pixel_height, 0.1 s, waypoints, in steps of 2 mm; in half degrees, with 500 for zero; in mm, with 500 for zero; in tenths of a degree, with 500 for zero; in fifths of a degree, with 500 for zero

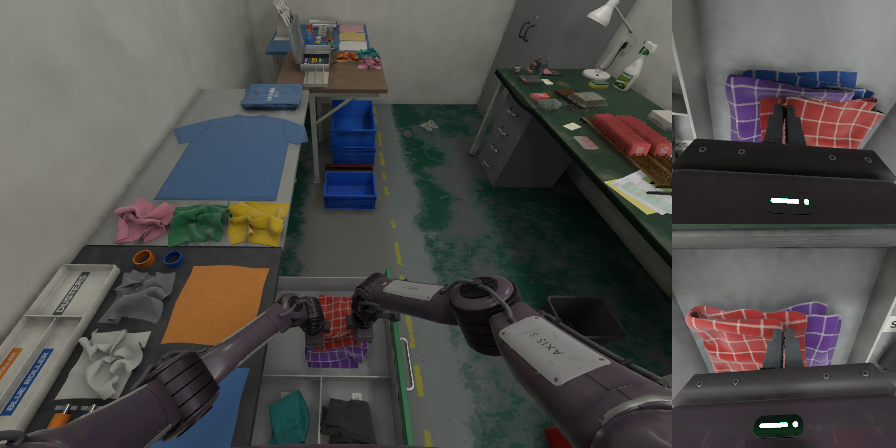R 69 888 325, -6 100 5, 7 6 -100, 3. L -59 903 314, 4 100 6, -8 -5 100, 4. Base. Head 0 49. Camera 1591, 0 75 66, 100 0 0

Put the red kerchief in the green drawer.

R357331351500500500501 L316336343500500500501 B500500500 E498500
